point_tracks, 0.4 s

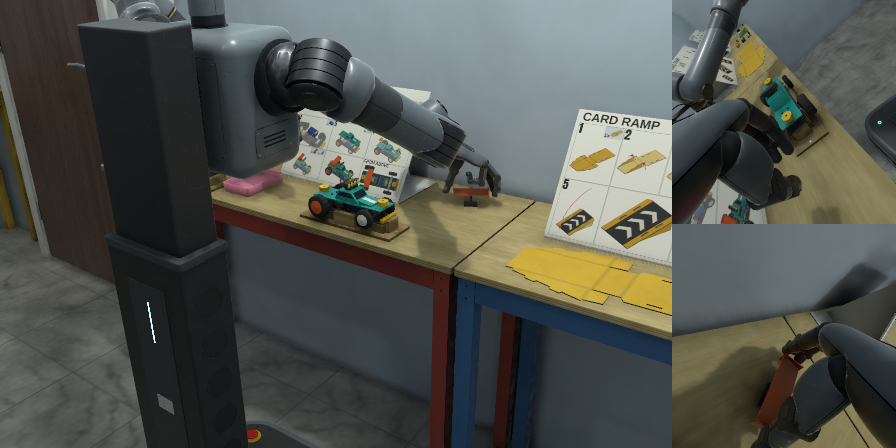R 341 -88 1705, 3 91 41, 99 3 -13, 96, tips 17 -13 122, 29 106 123, 6 107 124, -13 40 67. L -138 -195 1726, 5 91 42, -77 -23 59, 25, tips 17 -26 123, 25 -67 124, 6 -67 124, -13 -40 67. Base. Camera 673, -4 -91 -41
0: (471.8, 142.9, 1.656)
1: (446.2, 187.8, 1.712)
2: (492.7, 188.7, 1.697)
3: (0.017, -0.013, 0.122)
4: (0.029, 0.106, 0.123)
5: (0.006, 0.107, 0.124)
6: (-0.013, 0.040, 0.067)
10: (277.2, 101.1, 1.675)
11: (275.1, 145.5, 1.739)
12: (287.7, 148.4, 1.712)
13: (0.017, -0.026, 0.123)
14: (0.025, -0.067, 0.124)
15: (0.006, -0.067, 0.124)
16: (-0.013, -0.040, 0.067)
base: (0.000, 0.000, 0.000)

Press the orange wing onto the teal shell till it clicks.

0: (472.1, 142.9, 1.656)
1: (446.5, 187.9, 1.712)
2: (493.0, 188.8, 1.697)
10: (274.5, 100.4, 1.683)
11: (272.1, 144.6, 1.747)
12: (284.5, 147.5, 1.721)
14: (0.026, -0.066, 0.124)
